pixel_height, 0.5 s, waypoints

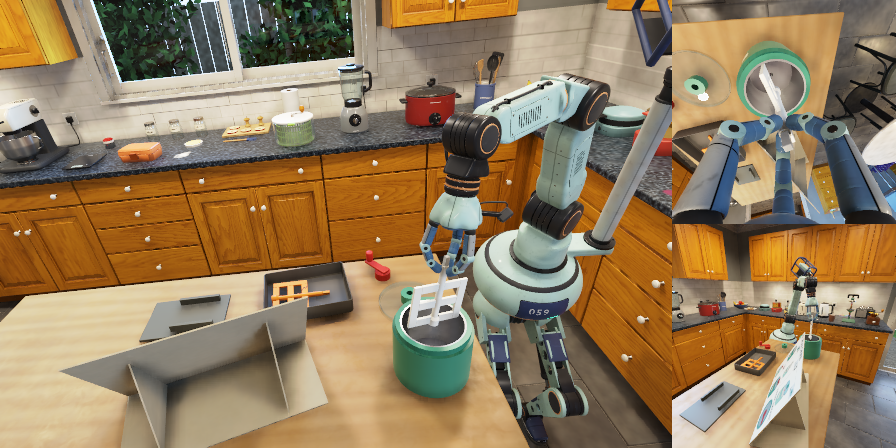R 172 469 601, -16 97 -19, -50 -24 -83, 8, tips 0 -10 145, 9 6 145, -14 7 144. Base. Camera 742, -5 51 86, 100 9 0

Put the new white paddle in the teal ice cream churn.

R435290221505500486492t498511494i493499497m516489489 B500500500
